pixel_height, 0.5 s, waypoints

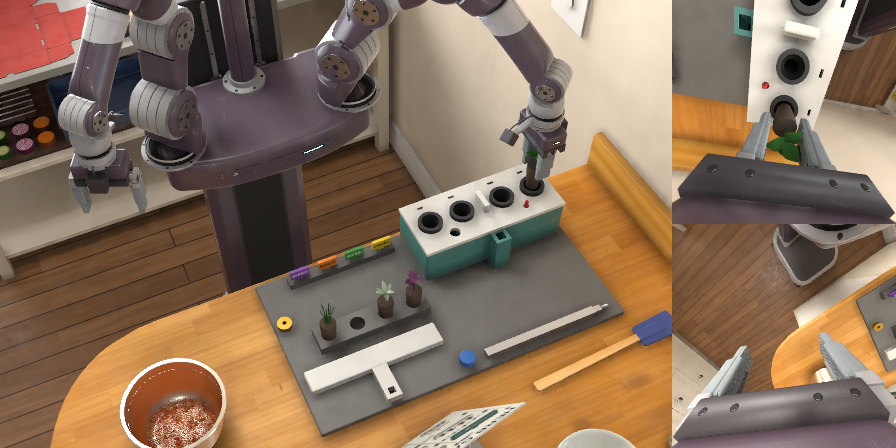R -469 1258 1100, 0 100 0, 100 0 -4, 94. L 334 1346 1245, 0 100 1, -39 -1 92, 39. Base. Camera 1519, -4 77 64, 100 5 0

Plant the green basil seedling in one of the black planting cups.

R114203261 L533179131501501500497 B500500500
